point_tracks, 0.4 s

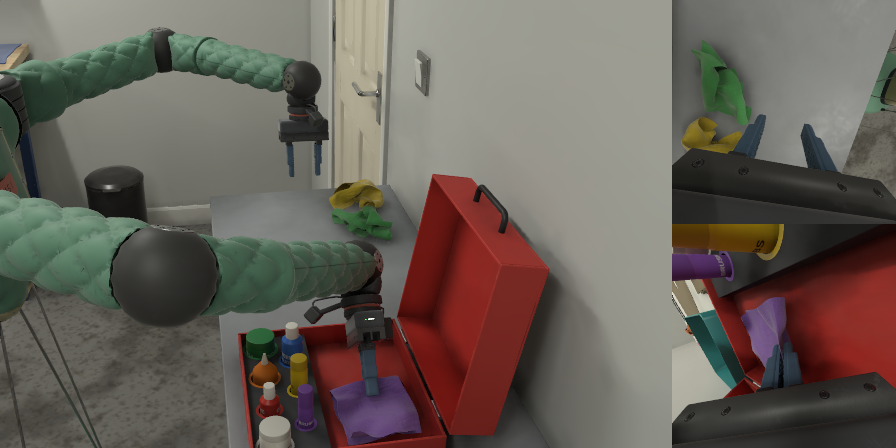R 58 270 1245, 10 96 -26, -13 27 95, 3. L -73 -125 1772, 2 96 29, -99 7 -16, 50. Base. Camera 831, 1 -90 -45
0: (362.1, 315.3, 1.276)
1: (371.6, 387.3, 1.234)
2: (369.2, 388.2, 1.255)
10: (302.0, 118.4, 1.737)
11: (288.7, 170.4, 1.766)
12: (318.4, 168.8, 1.777)
base: (0.000, 0.000, 0.000)

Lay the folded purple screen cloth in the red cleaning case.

0: (360.3, 316.0, 1.286)
1: (370.3, 386.7, 1.238)
2: (368.0, 388.3, 1.260)
